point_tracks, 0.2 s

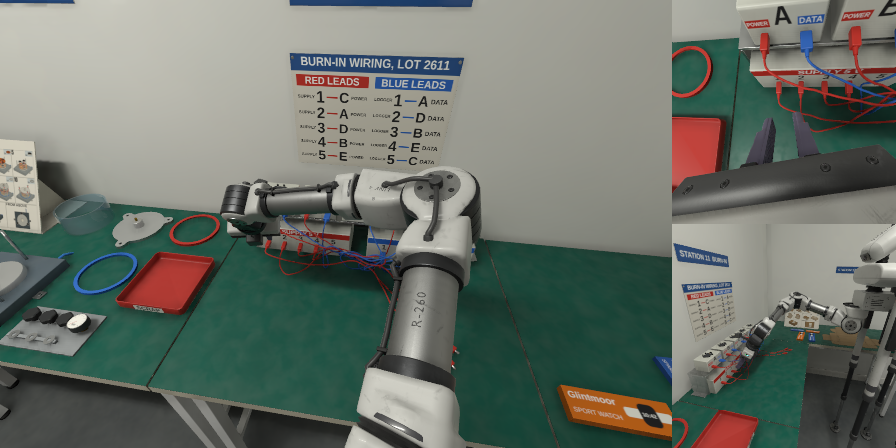R -191 31 775, -5 30 95, 100 -5 7, 25. Base. Head 7 39. Camera 657, 0 -78 -63
0: (251.8, 220.7, 0.660)
1: (252.8, 235.4, 0.773)
2: (270.2, 234.5, 0.776)
base: (0.000, 0.000, 0.000)
head: (0.126, 0.675)

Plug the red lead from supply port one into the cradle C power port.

0: (277.3, 224.5, 0.635)
1: (265.5, 243.0, 0.737)
2: (283.0, 238.1, 0.752)
